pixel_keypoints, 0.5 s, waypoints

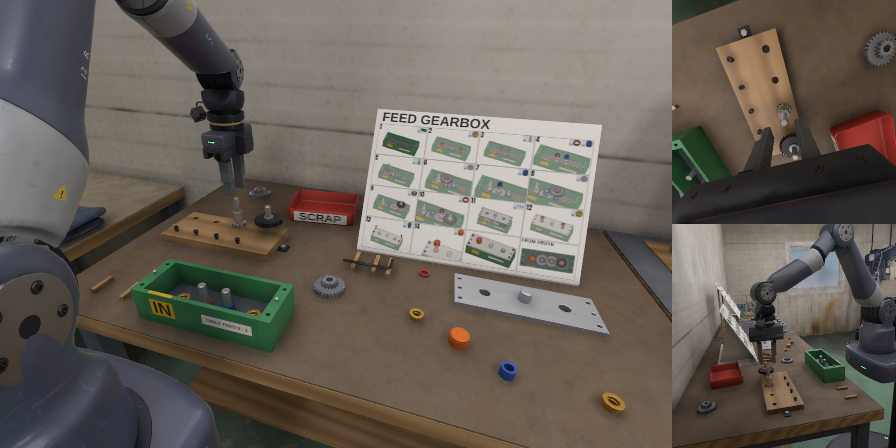R -214 -81 717, -2 88 48, 28 -46 84, 32. Base. Camera 394, 2 -88 -48

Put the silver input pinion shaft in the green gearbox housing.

R393384526394472525407458524 B500500500
